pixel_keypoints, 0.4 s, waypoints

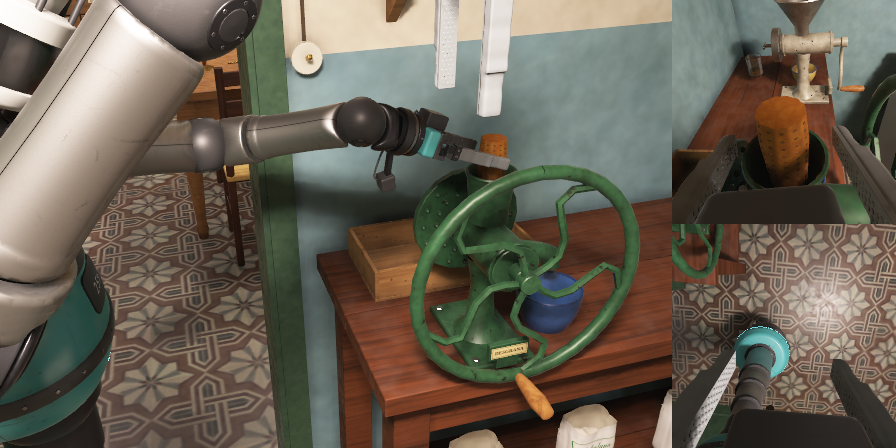R 114 -120 568, 4 89 46, 25 44 -86, 80. L 235 -112 1024, 87 14 47, 38 42 -83, 80. Camera 743, -3 -89 -46

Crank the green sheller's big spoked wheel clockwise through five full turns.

R637107500 L526318435613361436579333441
